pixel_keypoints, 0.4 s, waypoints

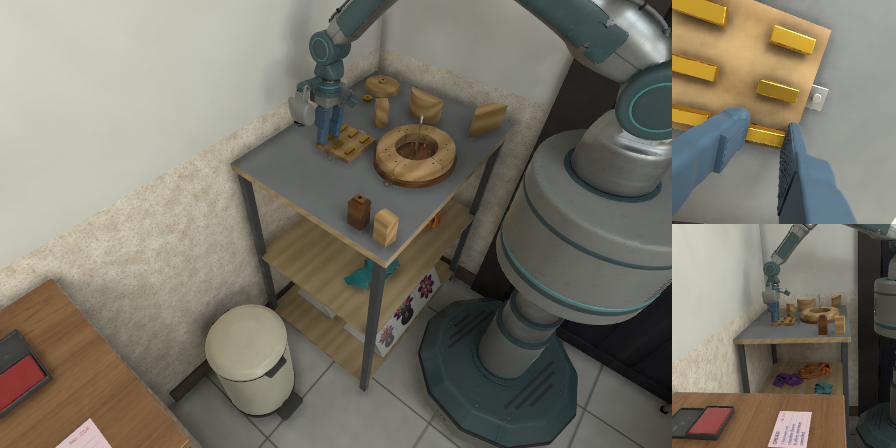R -34 -237 1114, -8 73 68, -64 49 -60, 32. Base. Camera 705, 0 -67 -75

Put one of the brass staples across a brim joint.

R506291447507353449502363448 B501500500
